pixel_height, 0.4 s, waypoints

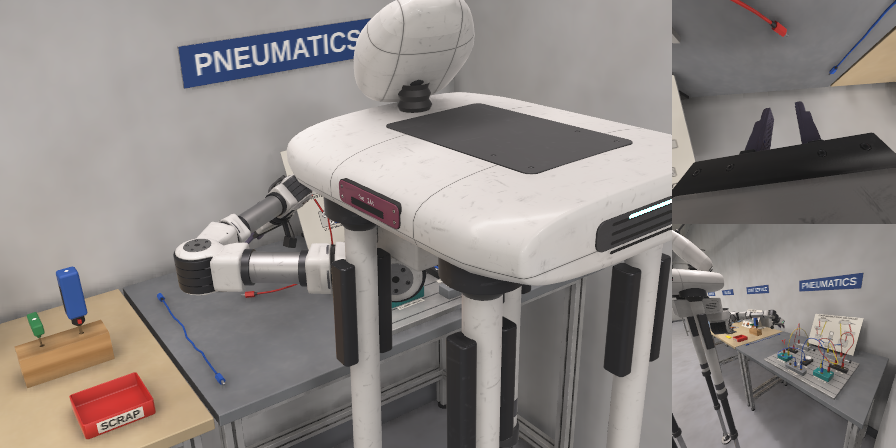R -253 720 1648, -55 68 48, -65 1 -76, 31. Base. Camera 892, -2 39 92, 100 6 0

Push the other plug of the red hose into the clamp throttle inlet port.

R249269077498440498500
